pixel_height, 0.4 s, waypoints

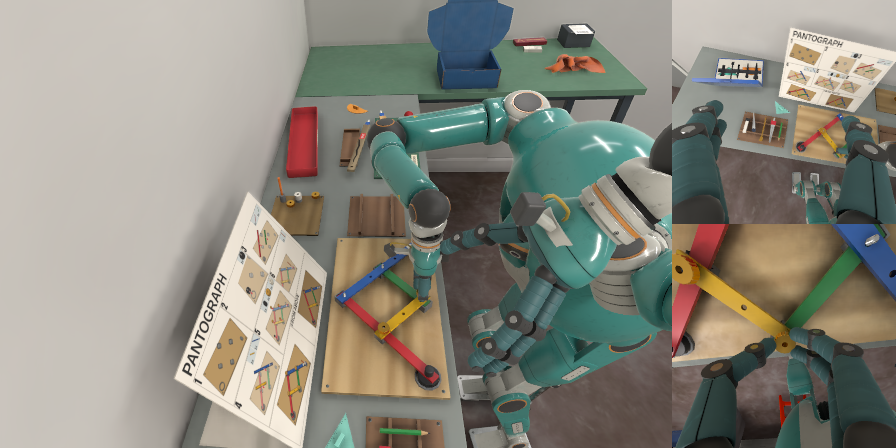R 144 742 574, 2 100 -1, 15 1 99, 15, tips 0 -17 145, 12 14 146, -12 14 147. L 121 374 278, -68 74 1, -5 -6 100, 126, tips 0 75 145, 12 -74 147, -12 -74 147. Base. Camera 809, -4 68 73, 100 6 0

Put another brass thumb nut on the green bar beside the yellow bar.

R422288066500500500486t500508497i500495498m500492498 L468296435 B500500500
